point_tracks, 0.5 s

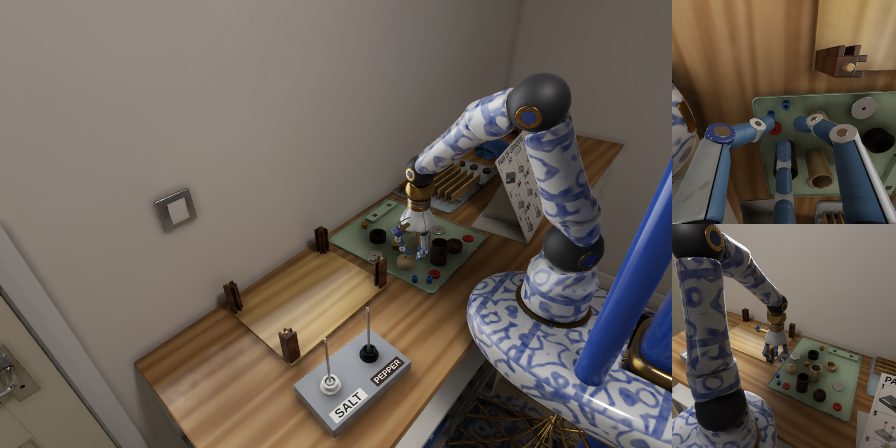R 224 77 1080, 7 83 56, -25 -53 81, 26, tips 0 -21 146, 18 11 147, -18 10 146. Base. Camera 812, -6 -82 -56
0: (417.1, 214.4, 1.013)
1: (418.5, 255.3, 1.062)
2: (411.5, 245.6, 1.099)
3: (0.000, -0.021, 0.146)
4: (0.018, 0.011, 0.147)
5: (-0.018, 0.010, 0.146)
base: (0.000, 0.000, 0.000)

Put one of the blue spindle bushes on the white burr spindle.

0: (418.0, 233.2, 1.063)
1: (419.2, 271.2, 1.112)
2: (412.3, 261.2, 1.150)
3: (0.000, -0.021, 0.147)
5: (-0.019, 0.010, 0.147)
